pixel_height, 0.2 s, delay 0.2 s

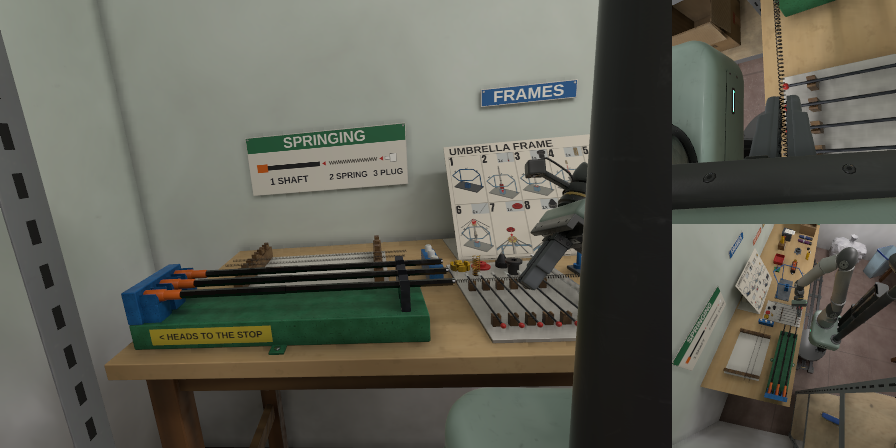R 262 214 474, -67 71 -19, 9 34 94, 4. Camera 289, -2 22 98, 100 9 0

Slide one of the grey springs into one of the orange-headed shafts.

R525279075500500500496
